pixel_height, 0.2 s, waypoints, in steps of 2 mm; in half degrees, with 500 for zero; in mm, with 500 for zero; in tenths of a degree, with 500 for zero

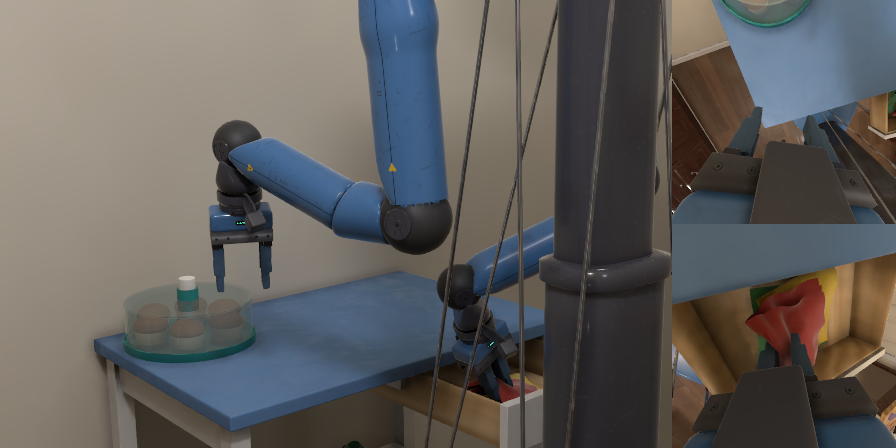R 267 633 1635, 34 89 29, 72 -45 53, 22. L -158 399 1516, -2 98 17, 99 0 17, 60. Base. Camera 1401, -1 20 98, 100 3 0

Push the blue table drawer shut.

R493386384
